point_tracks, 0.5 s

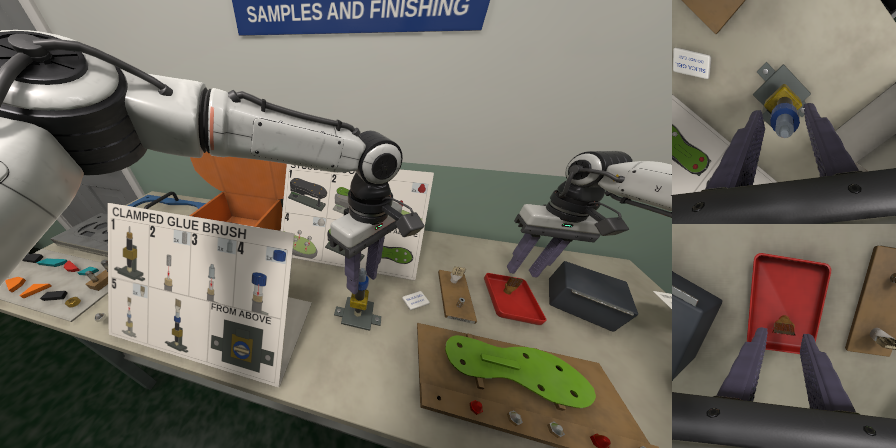R 462 110 551, 0 80 60, -97 -15 19, 38. L 54 115 467, 1 80 60, -76 39 -52, 45. Base. Camera 511, 0 -80 -60
0: (550.9, 229.5, 0.480)
1: (536.2, 269.9, 0.546)
2: (509.6, 265.6, 0.557)
10: (365.4, 233.5, 0.396)
11: (349.7, 286.4, 0.450)
12: (371.6, 270.2, 0.484)
base: (0.000, 0.000, 0.000)

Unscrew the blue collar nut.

0: (550.9, 229.7, 0.480)
1: (536.2, 270.1, 0.546)
2: (509.6, 265.8, 0.557)
10: (365.6, 233.4, 0.396)
11: (346.8, 272.9, 0.479)
12: (376.1, 283.6, 0.456)
